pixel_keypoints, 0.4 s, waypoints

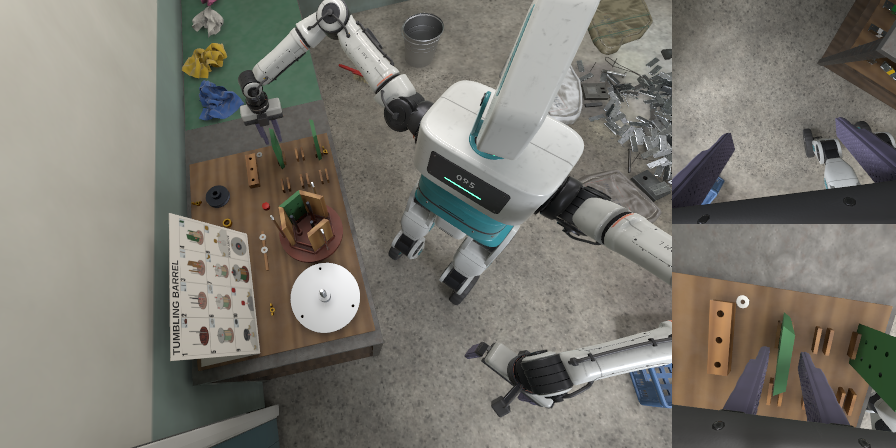R -229 -310 1263, 9 40 91, 97 -23 0, 37. L 377 353 818, 9 40 91, -76 -57 32, 128. Base. Camera 1163, -10 -40 -91

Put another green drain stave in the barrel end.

R428342511435376510440374510 L677721500 B500500500
